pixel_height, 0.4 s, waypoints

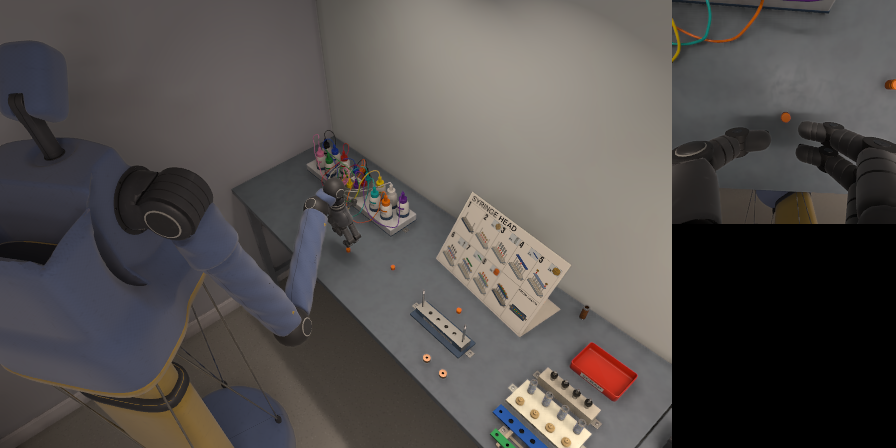R -105 1321 1259, 5 100 4, 60 0 -80, 30, tips 0 -27 159, 15 25 160, -15 25 160. Base. Camera 1402, -7 70 71, 99 10 0

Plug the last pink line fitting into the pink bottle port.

R330234139515500480515t500492500i500508501m500508500 B500500500
